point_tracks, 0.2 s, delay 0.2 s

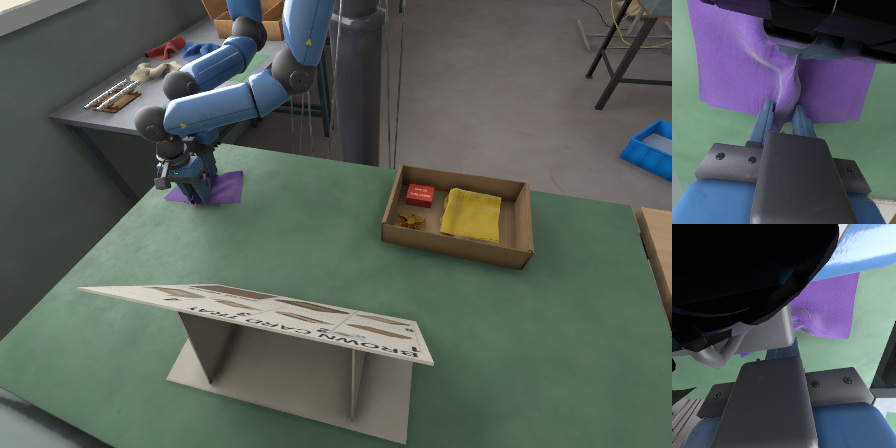R -353 -151 882, 6 75 65, -98 -9 19, 3. L -367 -72 840, 9 63 77, 98 9 -19, 30. Base. Camera 578, -9 -64 -76
0: (194.8, 129.0, 0.803)
1: (213.4, 169.7, 0.880)
2: (206.0, 169.3, 0.884)
10: (177.1, 161.0, 0.748)
11: (206.8, 196.7, 0.835)
12: (190.2, 195.3, 0.845)
base: (0.000, 0.000, 0.000)

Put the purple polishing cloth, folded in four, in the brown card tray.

0: (194.6, 129.3, 0.803)
1: (212.8, 170.0, 0.880)
2: (206.2, 169.5, 0.884)
10: (177.8, 162.8, 0.752)
11: (206.1, 197.8, 0.840)
12: (193.0, 196.8, 0.848)
